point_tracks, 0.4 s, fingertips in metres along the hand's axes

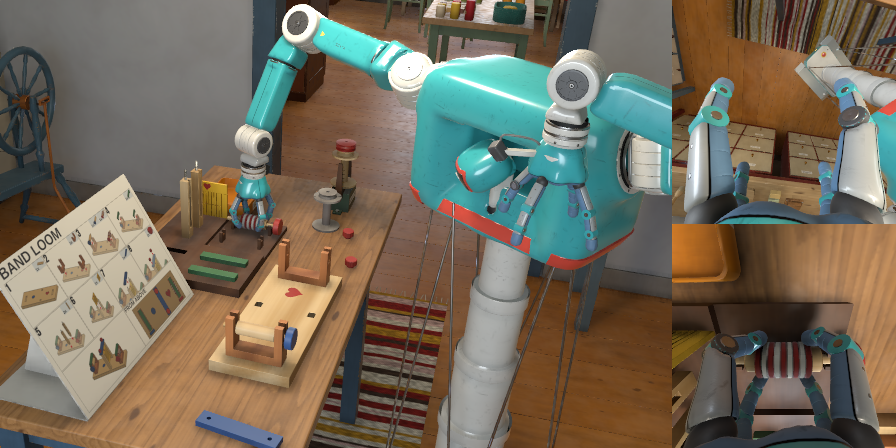R -209 -8 1907, -6 89 46, 50 43 -75, 54, tips 0 -33 124, 34 0 124, 0 35 124, -35 0 124. L 303 -1 1096, -6 89 45, -68 -37 63, 126, tips 0 73 123, 73 0 123, 0 -73 123, -73 0 123. Base. Camera 915, 6 -89 -46
0: (252.2, 176.1, 1.851)
1: (245.5, 213.7, 1.935)
2: (257.9, 226.2, 1.879)
3 thumb: (0.000, -0.033, 0.124)
4 index: (0.034, 0.000, 0.124)
5 middle: (0.000, 0.035, 0.124)
6 ring: (-0.035, 0.000, 0.124)
10: (561.8, 144.8, 1.041)
11: (503.6, 204.6, 1.142)
12: (590.6, 242.2, 1.050)
13 thumb: (0.000, 0.073, 0.123)
14 index: (0.073, 0.000, 0.123)
15 middle: (0.000, -0.073, 0.123)
16 ring: (-0.073, 0.000, 0.123)
base: (0.000, 0.000, 0.000)

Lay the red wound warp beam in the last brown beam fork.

0: (252.4, 173.0, 1.847)
1: (247.2, 212.4, 1.922)
2: (256.2, 221.6, 1.881)
3 thumb: (0.000, -0.011, 0.113)
4 index: (0.000, 0.000, 0.107)
5 middle: (0.000, 0.002, 0.108)
6 ring: (-0.001, 0.000, 0.108)
10: (561.9, 144.8, 1.041)
11: (503.6, 204.5, 1.142)
12: (590.6, 242.3, 1.050)
